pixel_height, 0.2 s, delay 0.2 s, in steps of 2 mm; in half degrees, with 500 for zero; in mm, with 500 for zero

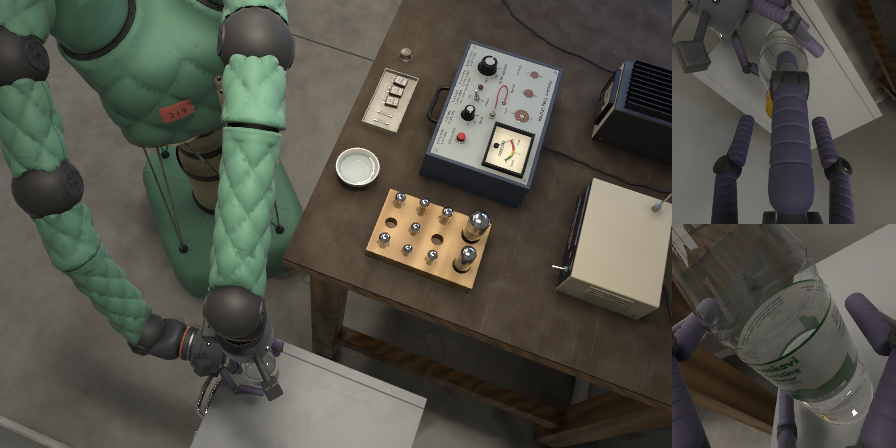R -90 1115 232, 98 6 -20, -20 1 -98, 102. L -112 980 224, 0 100 0, 56 0 83, 65. Camera 1817, 3 90 43, 100 -3 0

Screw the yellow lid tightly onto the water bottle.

R244354355 L249328451
